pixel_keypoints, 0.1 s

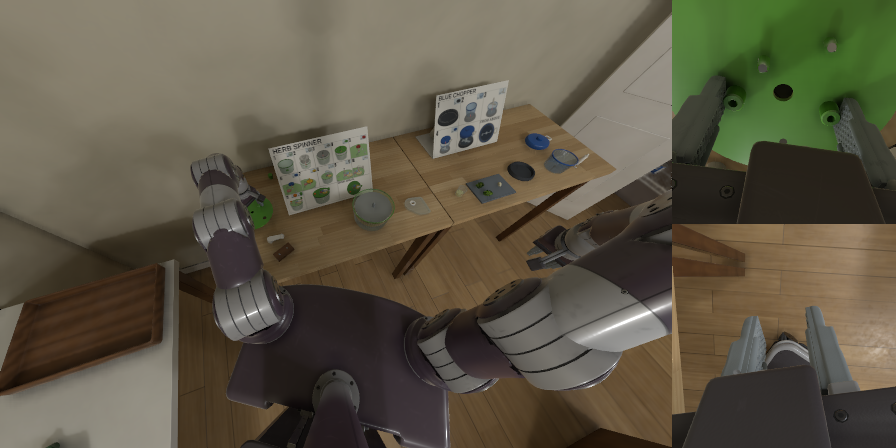R 545 88 593, 29 32 90, 54 72 -43, 34. L -366 -58 987, 0 51 86, 52 -73 43, 87. Base. Camera 871, 0 -51 -86

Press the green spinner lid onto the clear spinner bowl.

R733532500694536500713560500 L409449456426464457410487463 B500500500
